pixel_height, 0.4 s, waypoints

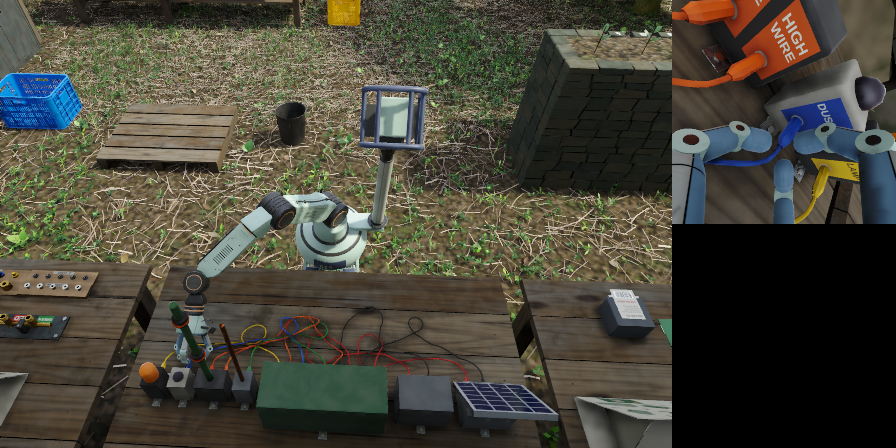R -460 1313 612, -5 57 -82, -88 -42 -24, 23, tips 0 -20 133, 16 9 133, -17 10 133. Base. Camera 1359, 0 74 67, 100 0 0

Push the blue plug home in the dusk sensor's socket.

R191345085510499499527t500488501i512507501m489507500 B500500500
